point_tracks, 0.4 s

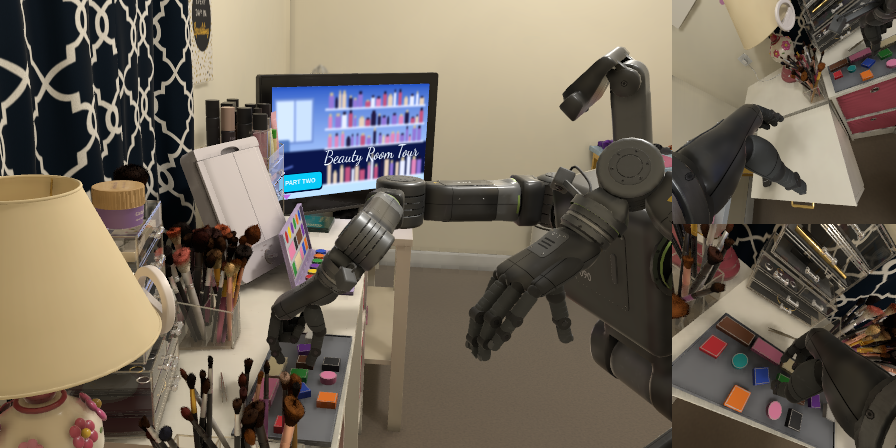R -65 213 1077, -1 96 28, -99 -4 10, 19, tips 15 23 125, 15 71 126, 7 43 74, -10 40 66, -22 39 59. L 218 134 792, -2 96 28, 97 -4 24, 96, tips 15 12 123, 21 -106 124, 4 -106 125, -13 -107 122, -28 -104 102. Camera 568, 3 -96 -28
0: (294.5, 285.7, 1.044)
1: (306.6, 356.6, 1.075)
2: (282.8, 355.0, 1.079)
3: (0.015, 0.023, 0.125)
4: (0.015, 0.071, 0.126)
5: (0.007, 0.043, 0.074)
6: (-0.010, 0.040, 0.066)
7: (-0.022, 0.039, 0.059)
10: (530.7, 239.5, 0.758)
11: (563.9, 332.7, 0.805)
12: (474.6, 341.0, 0.778)
13: (0.015, 0.012, 0.123)
14: (0.021, -0.106, 0.124)
15: (0.004, -0.106, 0.125)
16: (-0.013, -0.107, 0.122)
17: (-0.028, -0.104, 0.102)

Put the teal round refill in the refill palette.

0: (290.1, 314.5, 0.990)
1: (302.5, 388.4, 1.021)
2: (277.5, 386.6, 1.025)
3: (0.015, 0.024, 0.125)
6: (-0.010, 0.040, 0.065)
7: (-0.021, 0.039, 0.059)
10: (530.7, 239.7, 0.758)
11: (563.9, 333.0, 0.805)
12: (474.6, 341.3, 0.778)
